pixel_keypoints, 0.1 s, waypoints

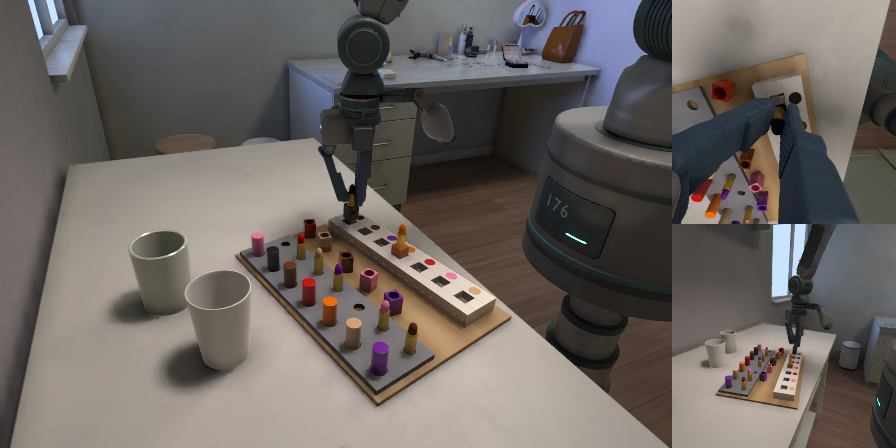R 33 -48 771, -2 87 49, 99 -4 11, 12. Base. Camera 419, 3 -87 -50

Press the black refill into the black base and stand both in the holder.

R521364505512464505523463503 B500500500
